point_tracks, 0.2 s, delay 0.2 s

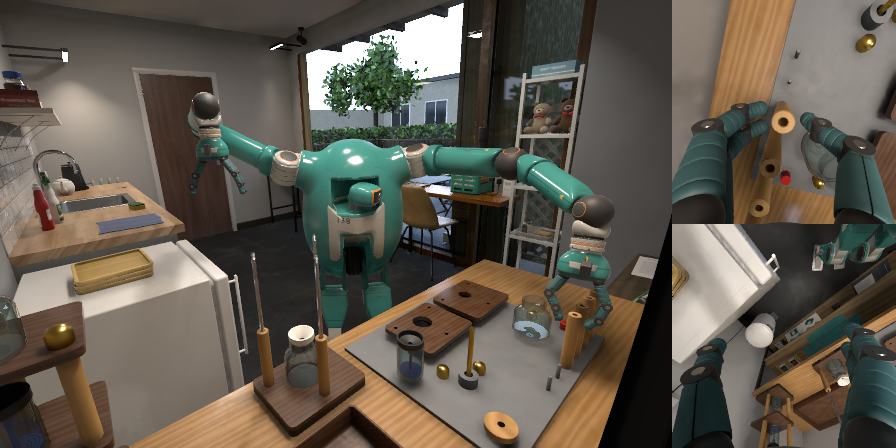R -351 -102 965, 4 96 28, 100 -5 3, 126, tips 0 -75 146, 12 74 147, -12 74 147. L 520 205 709, -13 99 6, -79 -14 60, 36, tips 0 27 146, 12 -26 147, -12 -26 147. Base. Camera 1315, -5 -96 -28
0: (211.0, 147.4, 0.932)
1: (192.1, 189.9, 0.964)
2: (241.6, 187.6, 0.967)
3: (0.000, -0.075, 0.146)
4: (0.012, 0.074, 0.147)
5: (-0.012, 0.074, 0.147)
10: (582.7, 262.8, 0.702)
11: (557.6, 312.8, 0.726)
12: (589.1, 320.9, 0.692)
13: (0.000, 0.027, 0.146)
14: (0.012, -0.026, 0.147)
15: (-0.012, -0.026, 0.147)
base: (0.000, 0.000, 0.000)

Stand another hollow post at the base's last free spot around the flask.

10: (582.7, 263.1, 0.702)
11: (560.6, 313.9, 0.723)
12: (586.1, 320.4, 0.696)
13: (0.000, 0.022, 0.146)
14: (0.012, -0.021, 0.147)
15: (-0.012, -0.020, 0.147)
